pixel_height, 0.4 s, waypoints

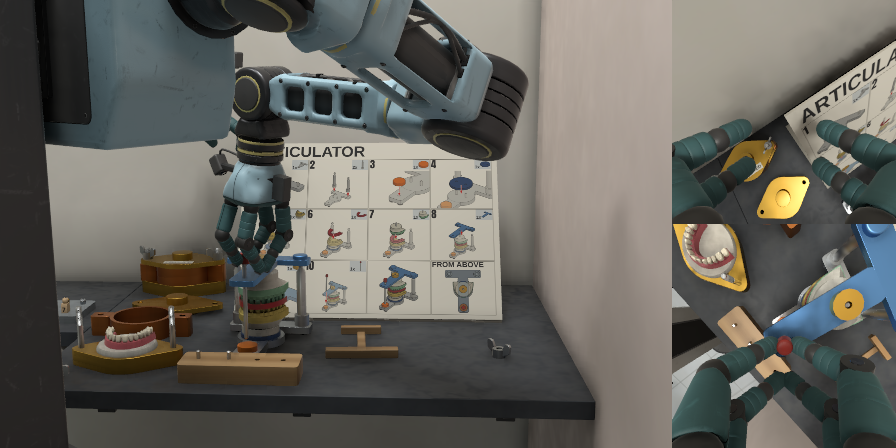R -113 254 1083, -10 99 9, 67 0 75, 8, tips 19 -11 130, 19 13 130, -19 5 130, -19 -5 130. L -171 129 1409, 31 79 53, 78 11 -62, 49, tips 18 33 116, 19 -33 116, -19 -32 116, -19 32 116. Base. Camera 398, 0 19 98, 100 1 0

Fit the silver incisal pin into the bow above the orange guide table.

R253266134500500500492t500511495i500481491m500483491r500517491 L234141270500500500501t500499500i500500500m500500500r500500501 B500500500
